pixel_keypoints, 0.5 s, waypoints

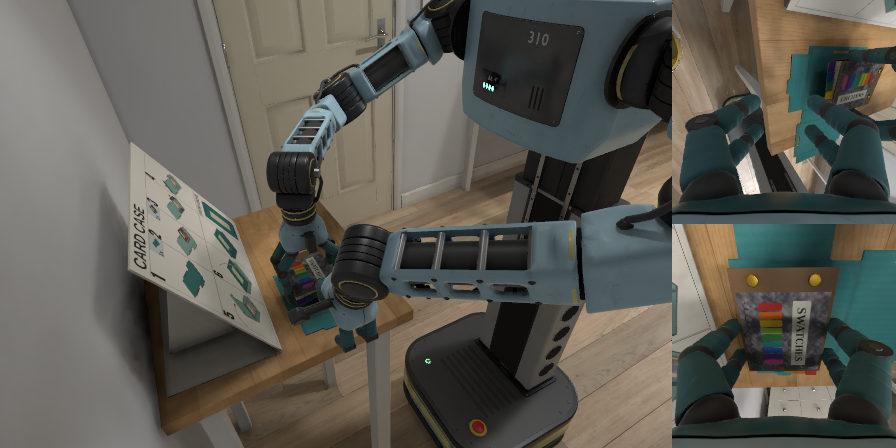R -52 94 752, 8 80 60, 91 -30 28, 83, tips 19 -50 131, 19 50 132, -19 50 131, -19 -50 132. L 10 149 631, -10 48 87, -41 -82 40, 46, tips 18 31 131, 19 -31 131, -19 -31 131, -19 32 131. Base. Camera 572, -8 -80 -60

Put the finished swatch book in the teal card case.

R466517518453600520495577513t500506500i500490501m500490501r500510501 L516599500496606502515666499t500501500i500500500m500500500r500499500 B500500500
